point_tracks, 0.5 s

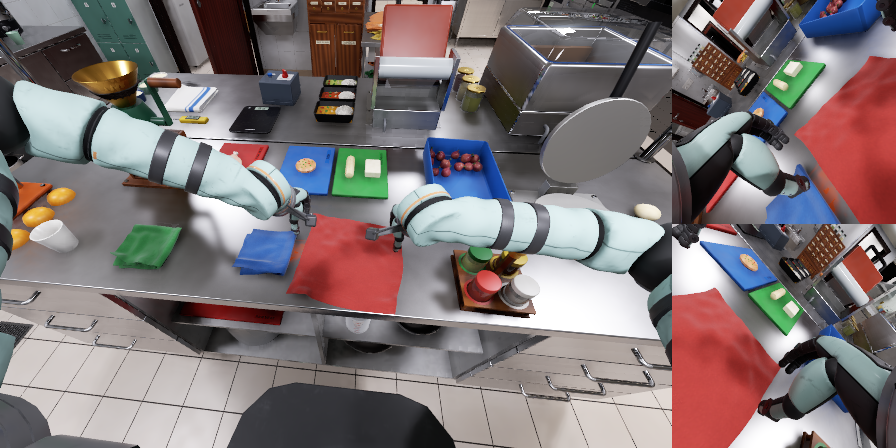R 131 27 567, 0 64 77, 10 -76 64, 48, tips 13 9 105, 18 69 105, 4 70 105. L -80 -8 590, 1 64 77, -22 75 -63, 48, tips 12 -9 104, 17 -69 105, 3 -70 105. Base. Head 6 46. Camera 1424, -1 -64 -77
0: (405.8, 195.6, 0.475)
1: (395.2, 247.8, 0.545)
2: (393.7, 223.3, 0.589)
3: (0.013, 0.009, 0.105)
4: (0.018, 0.069, 0.105)
5: (0.004, 0.070, 0.105)
10: (292.9, 178.7, 0.498)
11: (295.3, 230.8, 0.569)
12: (304.3, 208.8, 0.611)
13: (0.012, -0.009, 0.104)
14: (0.017, -0.069, 0.105)
15: (0.003, -0.070, 0.105)
base: (0.000, 0.000, 0.000)
head: (0.098, 0.799)

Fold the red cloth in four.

0: (402.5, 195.1, 0.475)
1: (392.6, 247.5, 0.545)
2: (391.3, 222.9, 0.589)
3: (0.013, 0.009, 0.104)
4: (0.018, 0.070, 0.105)
10: (289.8, 178.9, 0.499)
11: (292.8, 230.9, 0.570)
12: (302.0, 208.9, 0.612)
13: (0.013, -0.009, 0.104)
14: (0.017, -0.070, 0.105)
base: (0.000, -0.021, 0.000)
head: (0.100, 0.799)
